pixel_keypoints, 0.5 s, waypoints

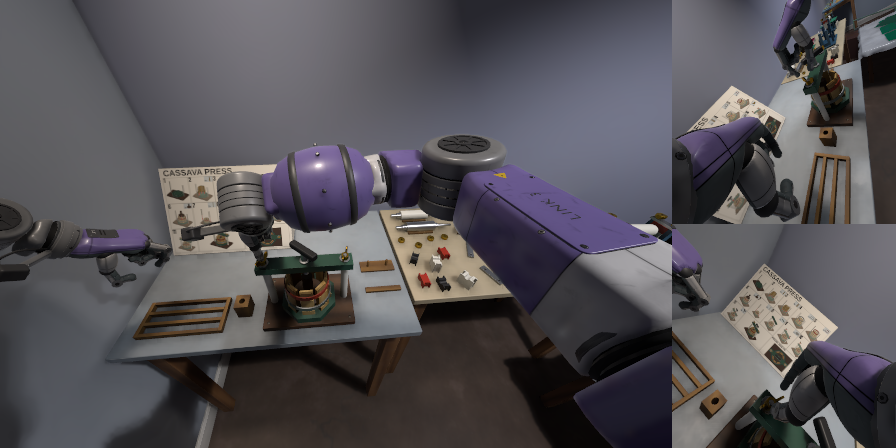R -175 58 509, 0 76 65, -33 -61 72, 11, tips 15 29 124, 15 65 125, 6 44 75, -10 40 66. L -414 109 494, 0 76 65, -68 47 -55, 21, tips 17 -22 106, 17 -72 108, 6 -44 74, -10 -40 66. Base. Camera 606, 0 -76 -65

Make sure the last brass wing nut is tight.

R410477511424549504424531515t500500500i500500500m499500500r500500500 L278512500m500500500r500500499 B500500500
